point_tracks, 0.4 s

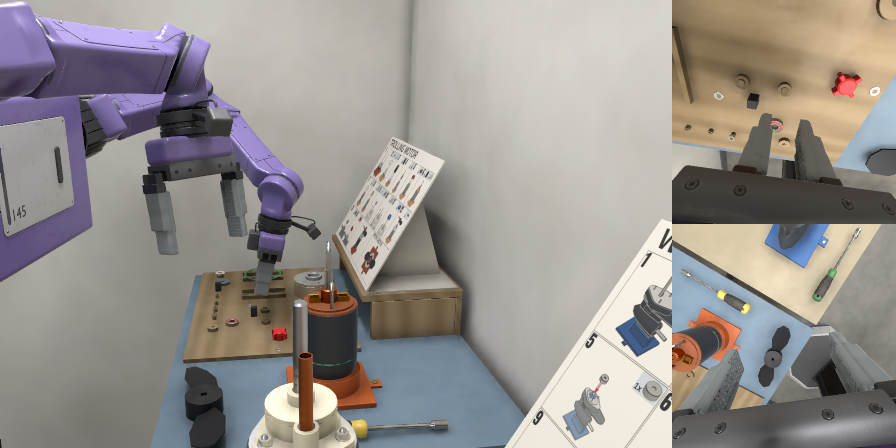R -164 14 714, 13 98 14, -66 19 -73, 94. L -156 130 1206, -21 95 22, 15 26 -96, 28. Base. Camera 535, 0 -97 -26
0: (187.5, 137.5, 0.697)
1: (239.0, 225.4, 0.756)
2: (163.0, 244.3, 0.673)
10: (271.6, 230.6, 1.179)
11: (261.1, 289.1, 1.183)
12: (260.5, 280.9, 1.229)
base: (0.000, 0.000, 0.000)

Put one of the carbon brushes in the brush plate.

0: (187.4, 137.5, 0.697)
1: (239.0, 225.5, 0.756)
2: (163.0, 244.4, 0.673)
10: (264.9, 236.9, 1.227)
11: (254.7, 293.0, 1.231)
12: (254.4, 284.9, 1.277)
